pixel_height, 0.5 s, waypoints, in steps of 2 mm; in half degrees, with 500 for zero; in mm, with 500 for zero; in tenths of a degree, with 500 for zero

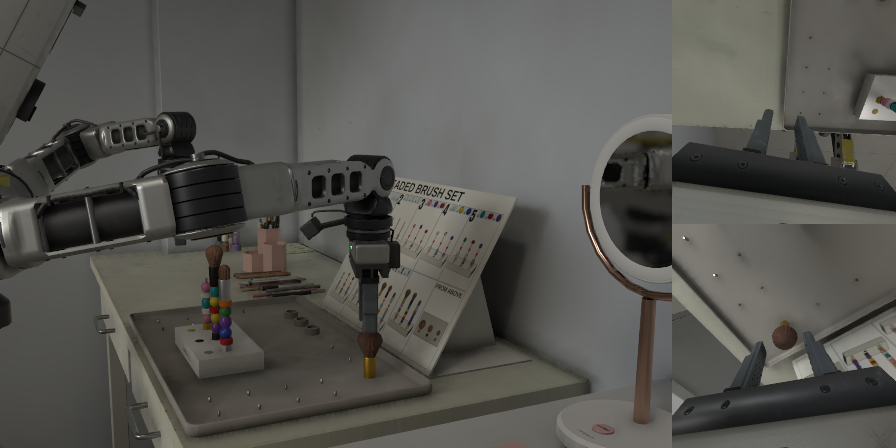R 46 302 1015, 0 100 0, -6 0 100, 50. L -301 240 1355, 0 100 0, 24 0 -97, 30. Base. Camera 1147, 0 16 99, 100 0 0

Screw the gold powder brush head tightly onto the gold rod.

R369359390500499499500 L179236454 B500500500
